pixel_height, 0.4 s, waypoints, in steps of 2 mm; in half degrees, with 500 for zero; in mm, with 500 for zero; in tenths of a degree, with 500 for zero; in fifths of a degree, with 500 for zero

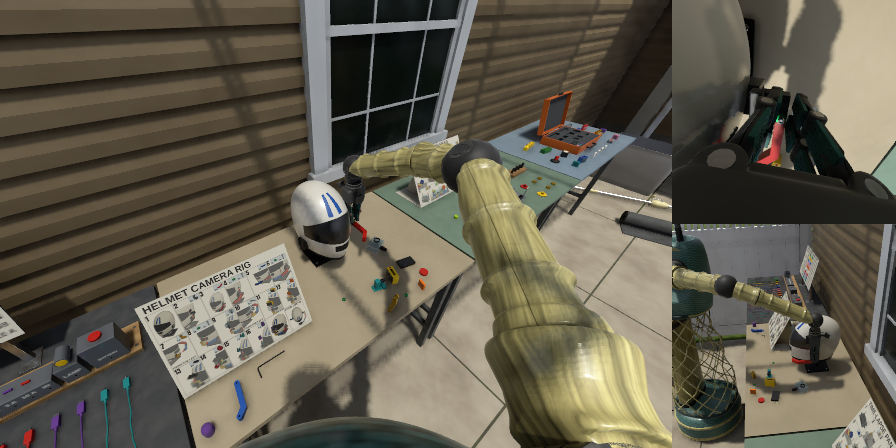R 69 700 886, 0 100 0, 88 0 47, 16. Base. Head -15 40. Camera 1684, 0 64 77, 100 0 0

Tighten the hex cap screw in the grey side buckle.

R354214493501586501484 B500500500
